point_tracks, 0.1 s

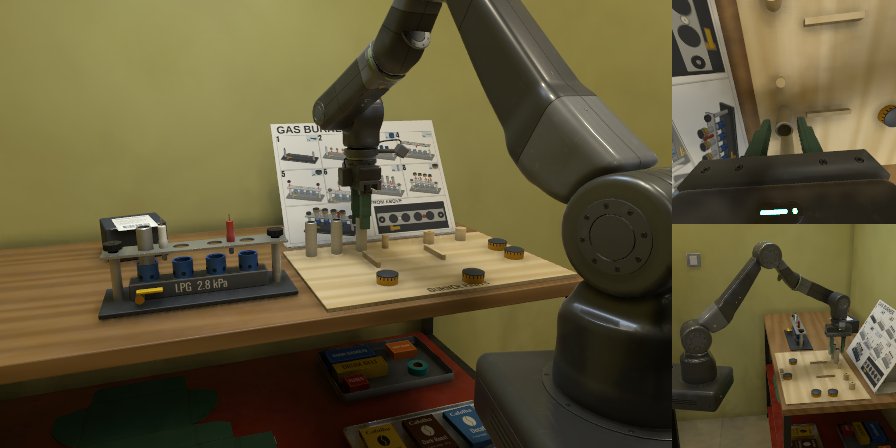R 52 -6 1073, 1 97 24, 30 22 -93, 37. Base. Camera 325, -1 -97 -24
0: (360.0, 162.9, 1.044)
1: (355.3, 217.0, 1.099)
2: (364.8, 223.0, 1.046)
base: (0.000, 0.000, 0.000)

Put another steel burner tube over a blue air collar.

0: (360.1, 162.9, 1.044)
1: (358.4, 218.9, 1.082)
2: (361.7, 221.0, 1.064)
